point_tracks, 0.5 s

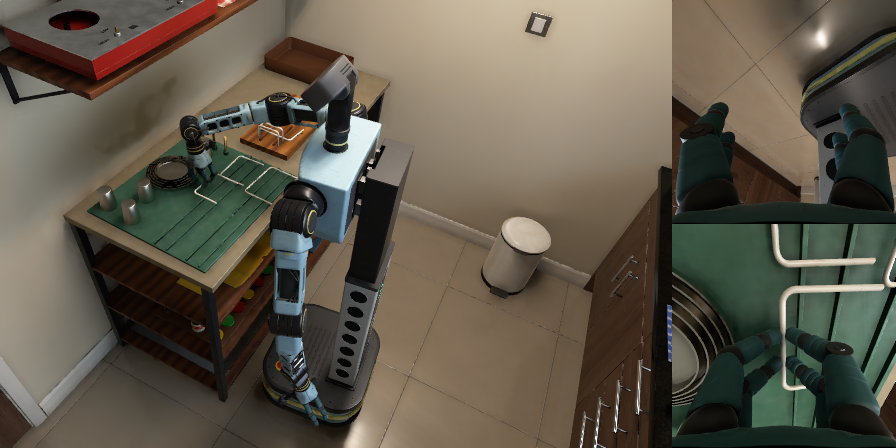R -473 -153 1809, 4 74 67, 88 29 -37, 0, tips 18 -8 130, 19 8 131, -19 8 131, -19 -8 130. L -80 610 1700, 22 71 66, -45 -53 72, 112, tips 19 66 131, 19 -66 131, -19 -66 131, -19 66 131. Base. Camera 2128, 10 -69 -72
0: (196.2, 152.8, 1.729)
1: (201.6, 179.9, 1.813)
2: (206.0, 181.4, 1.805)
3: (0.018, -0.008, 0.130)
4: (0.019, 0.008, 0.131)
5: (-0.019, 0.008, 0.131)
6: (-0.019, -0.008, 0.130)
10: (302.0, 385.5, 1.621)
11: (303.4, 388.3, 1.748)
12: (319.8, 418.9, 1.653)
13: (0.019, 0.066, 0.131)
14: (0.019, -0.066, 0.131)
15: (-0.019, -0.066, 0.131)
16: (-0.019, 0.066, 0.131)
base: (0.000, 0.000, 0.000)

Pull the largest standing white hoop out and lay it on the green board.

0: (196.9, 154.5, 1.736)
1: (202.1, 181.4, 1.820)
2: (206.4, 182.9, 1.812)
3: (0.018, 0.002, 0.126)
4: (0.019, -0.008, 0.122)
5: (-0.019, -0.009, 0.122)
6: (-0.019, 0.009, 0.122)
